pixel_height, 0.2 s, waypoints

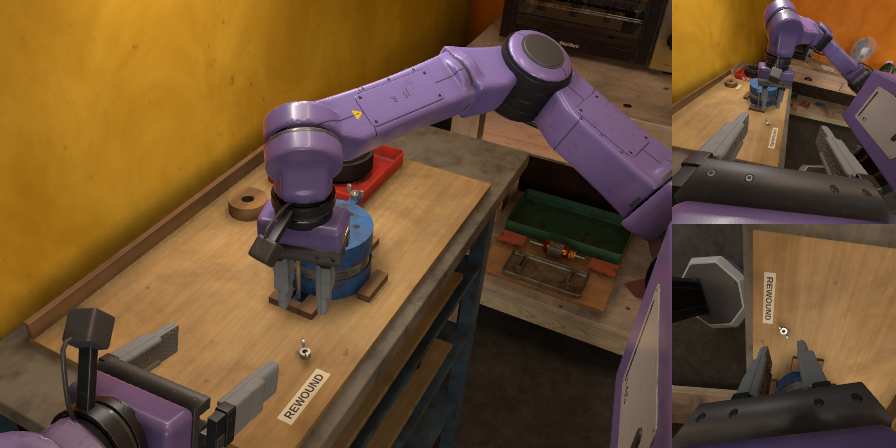R -28 572 646, 0 100 0, -97 0 23, 37. L -98 461 435, 44 28 85, 89 -3 -45, 94. Camera 682, 1 58 81, 100 -2 0

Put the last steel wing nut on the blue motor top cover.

R304323068500475500500 L213360221
